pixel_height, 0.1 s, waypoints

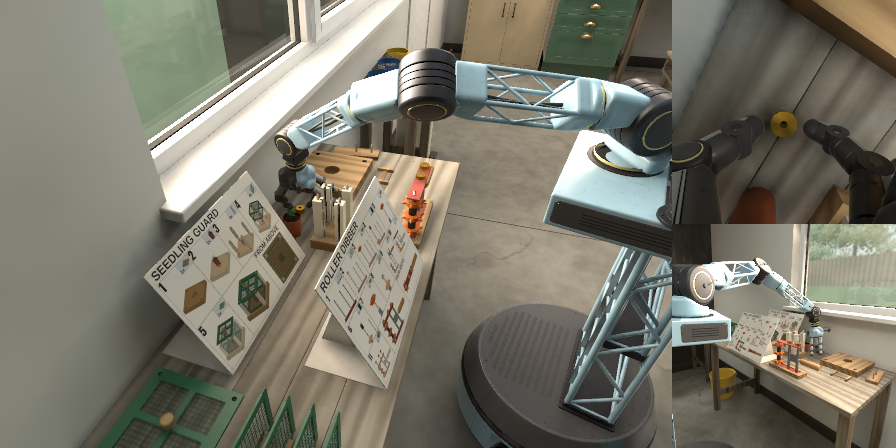R -143 843 1192, -3 97 24, 99 0 14, 39, tips 0 -32 176, 30 124 157, 0 30 178, -30 123 158. Camera 877, -2 61 79, 100 3 0

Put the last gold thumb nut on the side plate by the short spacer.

R299205025500500500488t500507500i500500500m500494500r500502499
